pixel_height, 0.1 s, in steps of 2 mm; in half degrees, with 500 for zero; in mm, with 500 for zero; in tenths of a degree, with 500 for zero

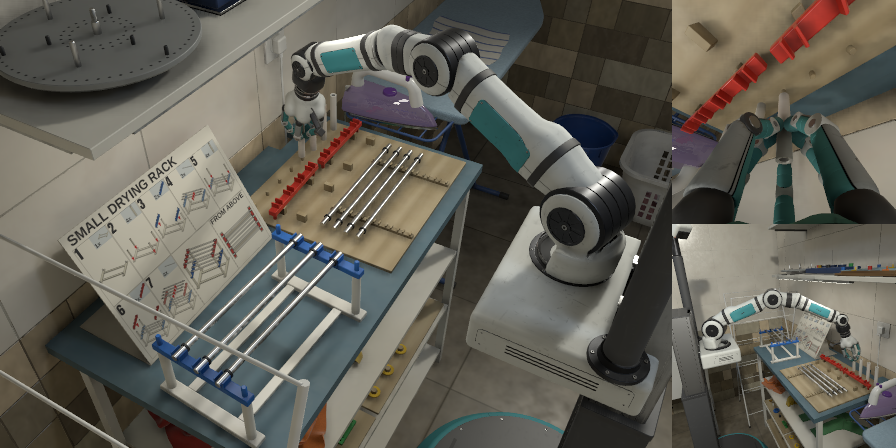R -91 959 1429, -13 94 30, -84 -27 48, 13, tips 0 -14 147, 13 -4 146, 8 12 147, -8 13 147, -13 -4 147. Base. Camera 1921, 0 67 75, 100 0 0

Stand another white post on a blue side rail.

R299125492500499500487t500517490i478508484m485479483r515477482l523508483 B500500500
